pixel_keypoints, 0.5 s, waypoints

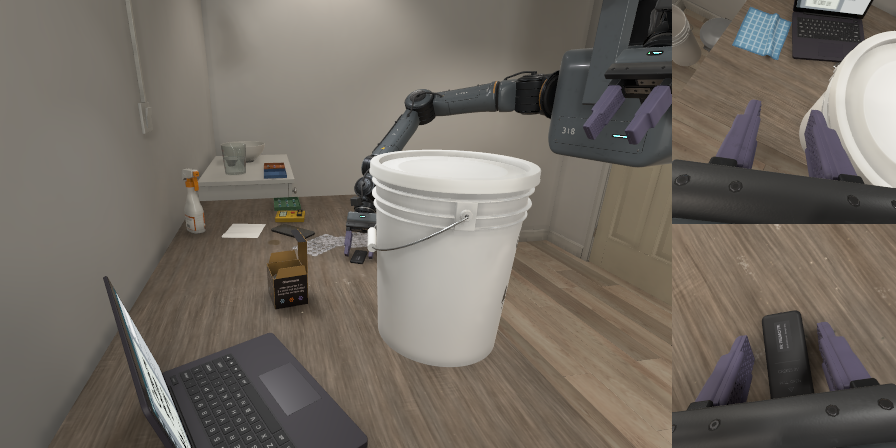R 69 87 1162, -16 94 -32, -97 -8 23, 62. L 377 -129 527, -60 80 -5, -46 -30 83, 44. Base. Camera 489, 0 -94 -33

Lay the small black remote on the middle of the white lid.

R527486501525543507519541495 L824255500 B500500500
